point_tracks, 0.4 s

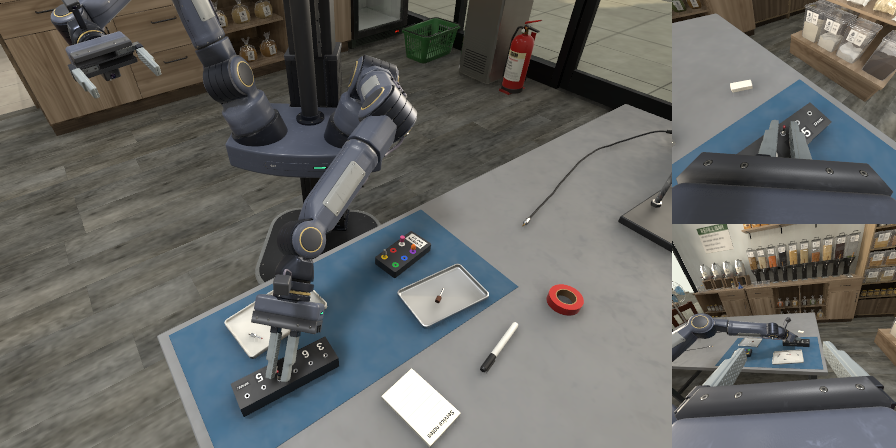R -397 -273 800, 66 63 -40, -74 50 -45, 110. L -95 246 705, -16 98 -14, -97 -12 21, 15. Camera 701, -4 -73 -68
0: (96.3, 48.3, 0.848)
1: (156.4, 66.6, 0.829)
2: (89.6, 90.2, 0.771)
10: (290.2, 298.5, 0.722)
11: (267.8, 368.9, 0.709)
12: (288.0, 373.1, 0.701)

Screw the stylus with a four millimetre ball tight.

0: (96.0, 48.4, 0.848)
1: (156.1, 66.6, 0.829)
2: (89.3, 90.2, 0.771)
10: (261.5, 299.7, 0.721)
11: (266.8, 374.1, 0.700)
12: (287.9, 368.2, 0.706)
